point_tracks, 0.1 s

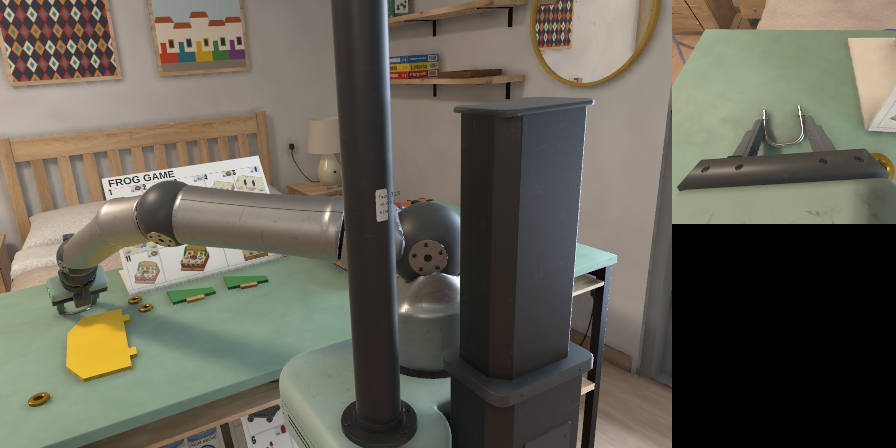R -594 183 1190, -39 54 75, 79 -23 57, 59. Base. Camera 502, -7 -95 -29
0: (76.8, 278.9, 1.100)
1: (57.5, 308.2, 1.168)
2: (94.2, 297.4, 1.212)
base: (0.000, 0.000, 0.000)

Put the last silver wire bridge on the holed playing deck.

0: (76.0, 268.5, 1.095)
1: (59.7, 297.9, 1.166)
2: (90.9, 289.3, 1.204)
